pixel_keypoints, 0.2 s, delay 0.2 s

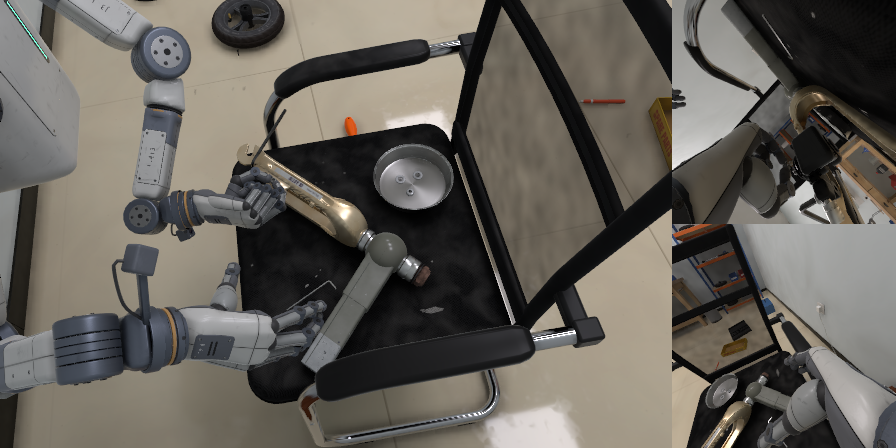R -76 82 655, 31 -34 89, 90 42 -15, 96, tips 15 -12 123, 21 106 124, 4 106 125, -13 107 122, -28 104 102. L -99 -78 897, 67 -70 22, -74 -62 27, 0, tips 18 -35 106, 19 -54 108, 6 -45 64, -10 -42 58, -22 -41 52. Camera 1312, -7 -49 -87

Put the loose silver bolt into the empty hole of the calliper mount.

R391677500 L390504504438426505446436506t500497499i500504498m500500500r500501501l500500500
